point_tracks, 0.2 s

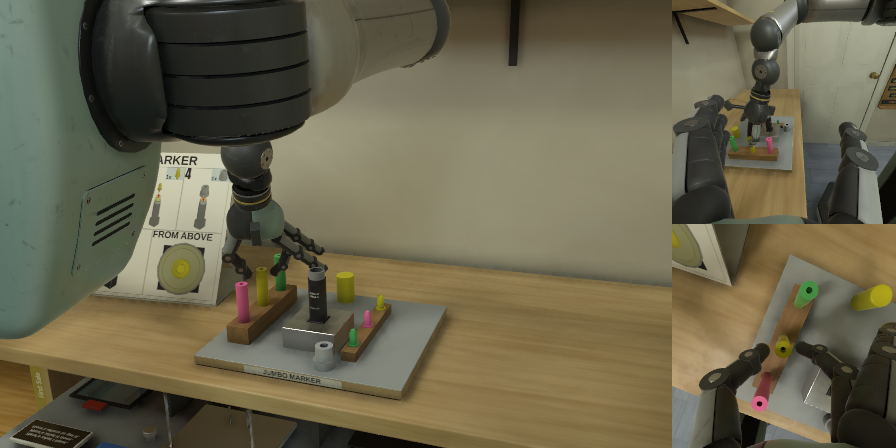R -126 77 1141, 3 78 62, 99 -10 8, 29, tips 0 -26 145, 23 102 130, 0 21 146, -23 102 130. L -358 -83 1017, 96 12 -24, -27 41 -87, 126, tips 0 76 145, 23 -74 147, 0 -74 147, -23 -74 147. Camera 519, -3 -96 -29
0: (253.6, 212.5, 1.066)
1: (246.3, 270.0, 1.139)
2: (275.2, 267.0, 1.143)
3: (0.000, -0.026, 0.145)
4: (0.023, 0.102, 0.130)
5: (0.000, 0.021, 0.146)
6: (-0.023, 0.102, 0.130)
10: (31.5, 161.1, 1.046)
11: (69.5, 185.8, 0.953)
12: (125.0, 153.1, 1.081)
13: (0.000, 0.076, 0.145)
14: (0.023, -0.074, 0.147)
15: (0.000, -0.074, 0.147)
16: (-0.023, -0.074, 0.147)

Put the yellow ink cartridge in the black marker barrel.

0: (253.5, 212.5, 1.066)
1: (245.7, 270.1, 1.138)
2: (275.6, 266.9, 1.143)
3: (0.000, -0.025, 0.145)
4: (0.023, 0.103, 0.129)
6: (-0.023, 0.103, 0.129)
10: (31.5, 161.0, 1.046)
11: (69.4, 185.8, 0.953)
12: (125.0, 153.1, 1.081)
